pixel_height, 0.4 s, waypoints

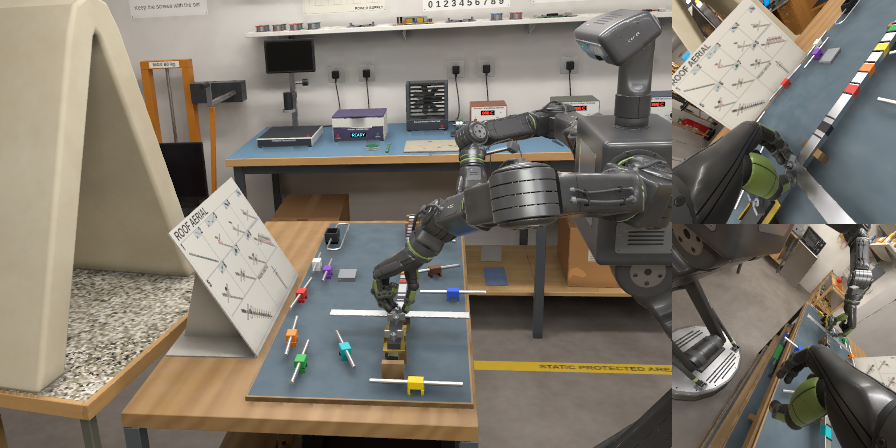R 324 559 1657, 1 100 -1, -14 0 -99, 32, tips 15 23 124, 24 71 125, 7 71 126, -10 40 66, -21 39 59. L 91 603 1294, 0 100 -1, 87 0 -50, 17, tips 15 -30 124, 24 -63 125, 6 -62 125, -10 -40 66, -21 -39 59. Base. Camera 683, -2 31 95, 100 5 0

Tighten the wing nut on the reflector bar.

R478221124500500500501t500500500i500500500m500500500r500500500l500500500 L396304081501551500498t500499500i500501500m500500500r500500500l500500500 B500500500
